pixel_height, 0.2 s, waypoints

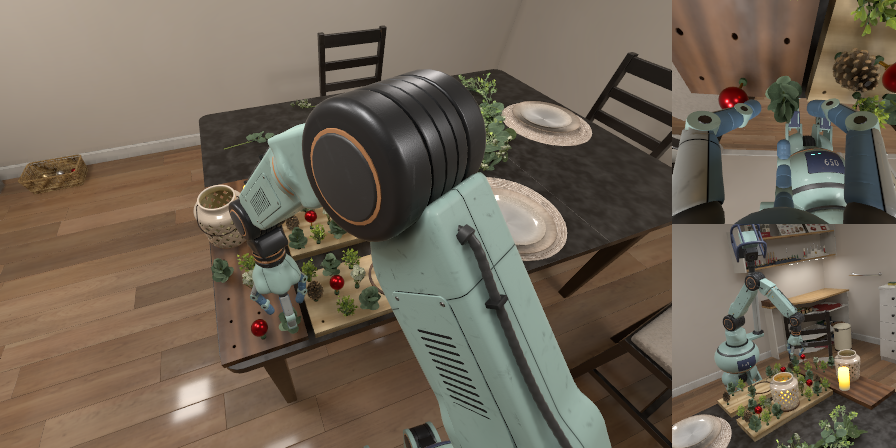R -108 621 306, 11 97 -23, 99 -13 -10, 60, tips 0 -38 147, 33 19 146, -33 19 146. Base. Head -18 48. Camera 737, 0 74 67, 100 0 0

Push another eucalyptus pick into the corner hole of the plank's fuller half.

R288314086t500500500i500500500m500500500
